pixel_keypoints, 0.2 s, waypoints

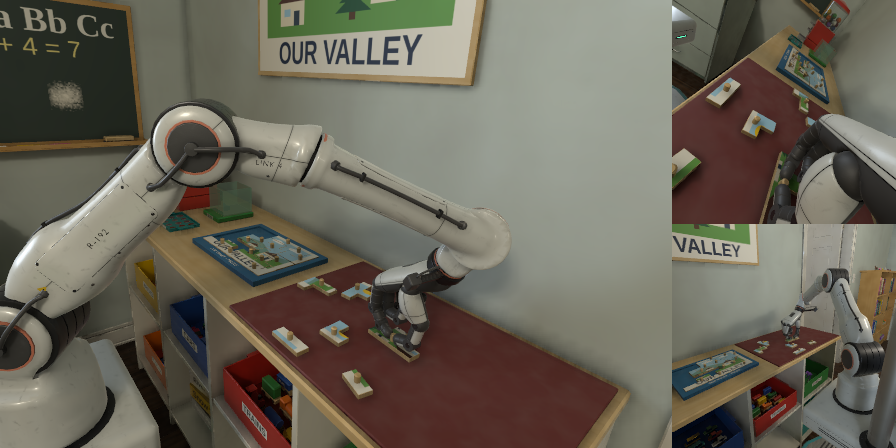R 110 224 780, -5 94 33, -54 -30 79, 0, tips 25 49 154, 27 78 156, 9 62 102, -14 57 90, -30 56 82. Base. Camera 479, 5 -94 -33

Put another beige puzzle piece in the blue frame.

R562586497t500504499i500496499m500500495r500500496l501501496 B500500500
